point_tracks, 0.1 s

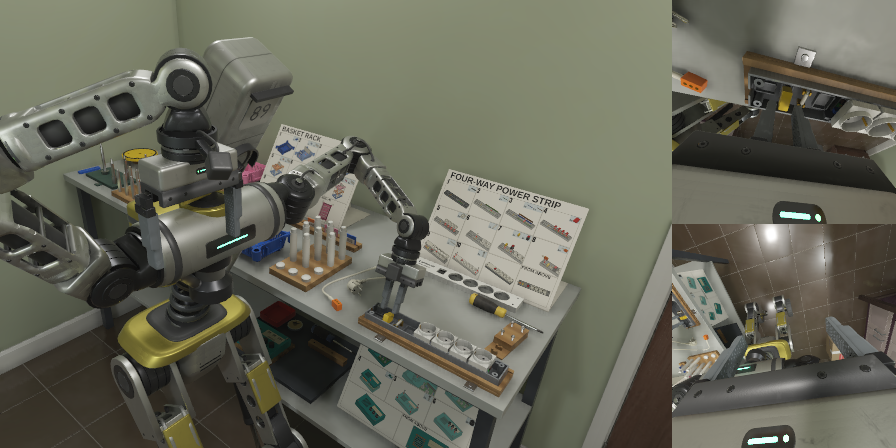R -183 23 649, -5 89 45, -64 31 -70, 110. L 136 205 1235, -24 95 20, 79 31 -53, 23. Base. Camera 793, 5 -89 -45
0: (188.5, 153.3, 0.595)
1: (234.5, 224.9, 0.695)
2: (151.2, 258.6, 0.604)
10: (402.2, 260.1, 1.211)
11: (396.7, 308.4, 1.224)
12: (382.2, 301.6, 1.246)
base: (0.000, 0.000, 0.000)

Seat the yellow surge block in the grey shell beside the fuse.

10: (401.6, 264.9, 1.218)
11: (395.8, 312.6, 1.231)
12: (382.0, 306.0, 1.253)
